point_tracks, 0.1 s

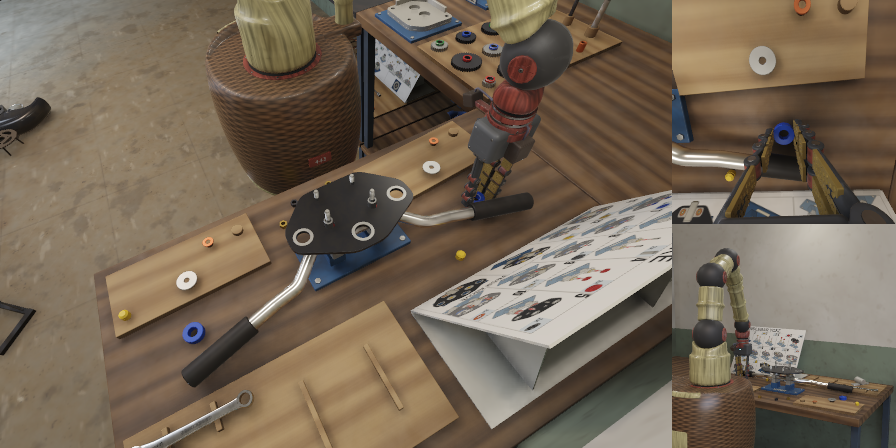R 273 -58 681, 6 57 82, 88 -42 23, 30. Camera 1422, -7 -57 -82
0: (496.0, 146.3, 0.582)
1: (466.3, 198.3, 0.675)
2: (486.7, 187.8, 0.686)

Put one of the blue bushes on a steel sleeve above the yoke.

0: (498.7, 128.2, 0.548)
1: (473.6, 182.3, 0.643)
2: (482.1, 177.9, 0.648)
